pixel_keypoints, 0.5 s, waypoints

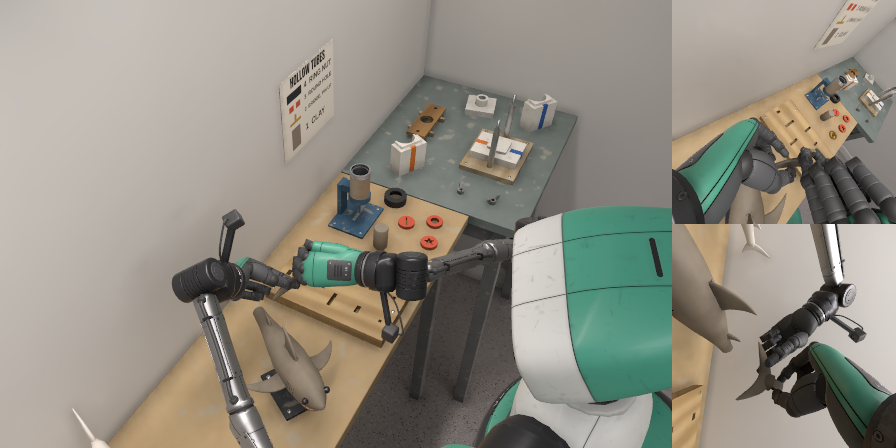R -58 71 1112, -42 -15 89, -91 4 -42, 2, tips 16 33 124, 17 57 126, 7 45 63, -10 43 56, -22 42 51. L -85 104 1118, 83 28 48, 44 20 -87, 7, tips 15 -31 124, 15 -63 126, 7 -43 74, -10 -40 66, -22 -39 60. Base. Camera 1056, -1 -72 -69

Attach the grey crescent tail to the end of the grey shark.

R495581500472557499462558501t502515495i502485494m500500500r500500500l500500500 L394560501456587504451582498t500492500i502511500m500500500r500500500l500500499 B500500500
